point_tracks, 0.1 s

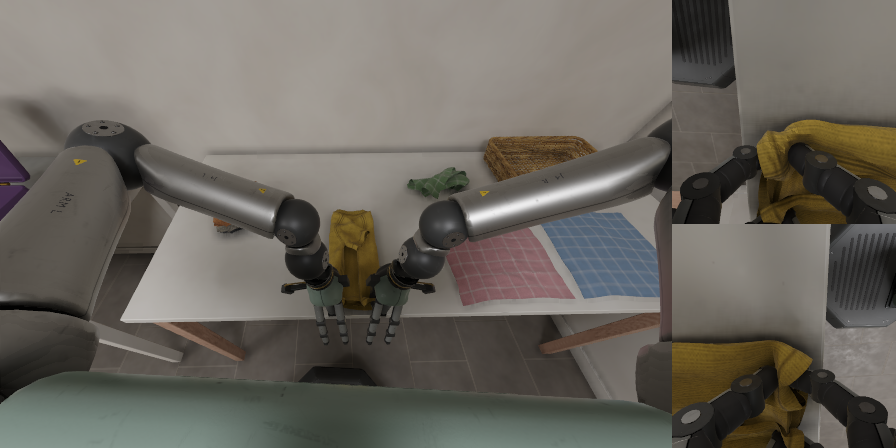R 97 194 599, -23 58 78, 1 80 -60, 2, tips 0 -12 144, 23 92 138, 0 8 145, -23 94 136. L 0 194 599, 22 58 79, 0 -81 59, 2, tips 0 12 143, 23 -93 136, 0 -8 144, -23 -94 137. Base. Camera 612, 0 -61 -79
0: (393.2, 280.8, 0.505)
1: (372.8, 294.8, 0.605)
2: (373.7, 303.5, 0.592)
3: (0.000, -0.012, 0.144)
4: (0.023, 0.092, 0.138)
5: (0.000, 0.008, 0.145)
6: (-0.023, 0.094, 0.136)
10: (322.7, 281.1, 0.505)
11: (334.8, 294.9, 0.606)
12: (334.8, 303.4, 0.593)
13: (0.000, 0.012, 0.143)
14: (0.023, -0.093, 0.136)
15: (0.000, -0.008, 0.144)
16: (-0.023, -0.094, 0.137)
base: (0.000, 0.000, 0.000)

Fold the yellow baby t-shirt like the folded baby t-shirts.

0: (393.4, 280.5, 0.504)
1: (373.0, 295.1, 0.604)
2: (373.8, 302.9, 0.592)
3: (0.000, -0.004, 0.141)
4: (0.023, 0.086, 0.142)
5: (0.000, -0.003, 0.140)
6: (-0.023, 0.090, 0.138)
10: (322.8, 280.7, 0.504)
11: (334.9, 295.1, 0.604)
12: (335.0, 302.9, 0.592)
13: (0.000, 0.003, 0.141)
14: (0.023, -0.087, 0.140)
15: (0.000, 0.003, 0.140)
16: (-0.023, -0.087, 0.141)
